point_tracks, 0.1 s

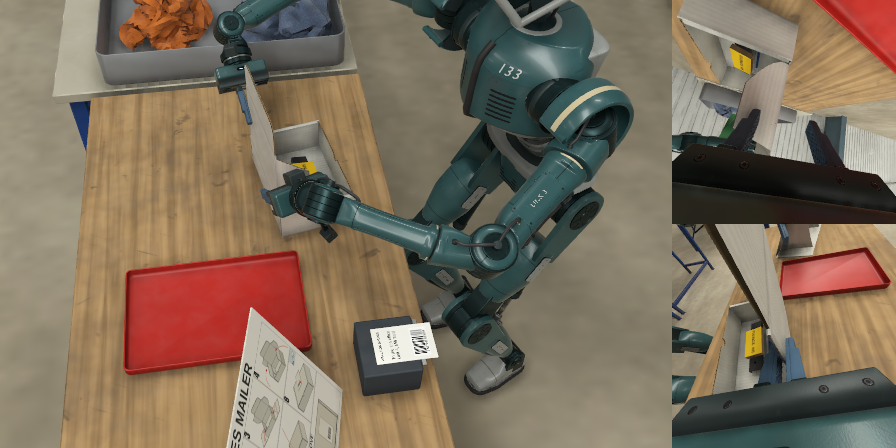R -183 -234 1695, 27 96 -7, -95 25 -22, 7. L -105 -72 1522, -40 -18 90, -87 37 -32, 64. Base. Camera 2112, 0 -64 -77
0: (237.8, 65.1, 1.704)
1: (257.8, 115.5, 1.698)
2: (245.8, 118.1, 1.692)
10: (303.8, 195.4, 1.414)
11: (262.4, 194.4, 1.508)
12: (300.7, 179.2, 1.535)
base: (0.000, 0.000, 0.000)

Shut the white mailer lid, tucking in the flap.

0: (237.8, 65.4, 1.705)
1: (255.3, 116.3, 1.698)
2: (246.3, 118.1, 1.694)
10: (290.9, 179.7, 1.439)
11: (267.3, 172.3, 1.547)
12: (288.4, 166.9, 1.556)
